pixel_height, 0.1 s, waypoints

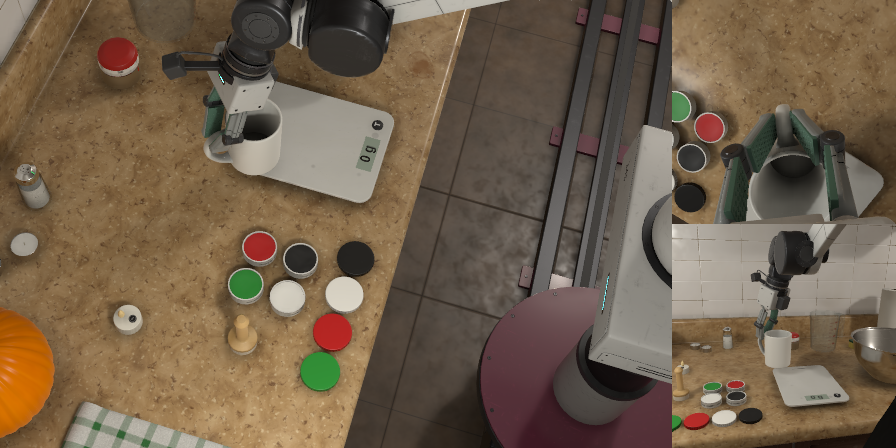R -98 1107 708, -28 95 -13, -43 -1 90, 14. Camera 1236, 6 89 46, 100 -6 0

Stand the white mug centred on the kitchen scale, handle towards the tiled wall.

R254109129500543500486
